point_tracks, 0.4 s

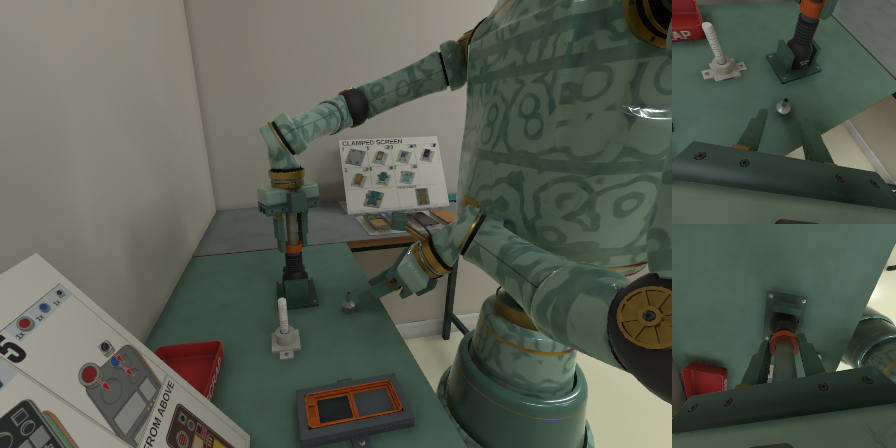R -89 39 655, 3 94 33, 83 -21 51, 37. L 66 122 595, -68 51 53, 43 -31 85, 46. Base. Camera 374, -2 -94 -33
0: (286.9, 184.5, 0.615)
1: (278.7, 245.4, 0.640)
2: (303.8, 238.8, 0.669)
10: (423.7, 259.7, 0.532)
11: (376.0, 280.3, 0.623)
12: (364.1, 297.4, 0.567)
base: (0.000, 0.000, 0.000)

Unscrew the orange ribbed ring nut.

0: (287.0, 184.4, 0.613)
1: (288.8, 246.7, 0.631)
2: (294.8, 237.7, 0.675)
10: (423.7, 259.8, 0.531)
11: (376.0, 280.3, 0.623)
12: (364.1, 297.5, 0.567)
